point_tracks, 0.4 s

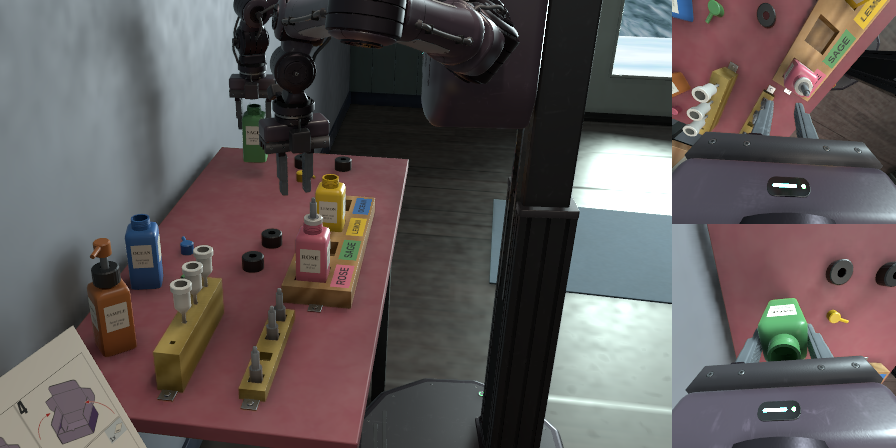R -201 -246 1880, -1 89 45, 100 2 -1, 57. L -71 -66 1321, 0 89 45, 95 -14 29, 30. Base. Camera 762, 1 -89 -45
0: (251.9, 75.5, 1.826)
1: (238.0, 122.8, 1.881)
2: (269.2, 123.4, 1.880)
10: (292.8, 118.7, 1.267)
11: (308.1, 182.9, 1.328)
12: (280.3, 186.6, 1.314)
base: (0.000, 0.000, 0.000)

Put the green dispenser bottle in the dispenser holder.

0: (232.4, 81.5, 1.723)
1: (220.7, 131.3, 1.778)
2: (249.3, 132.1, 1.776)
10: (240.5, 141.5, 1.214)
11: (267.5, 207.4, 1.275)
12: (220.7, 211.4, 1.261)
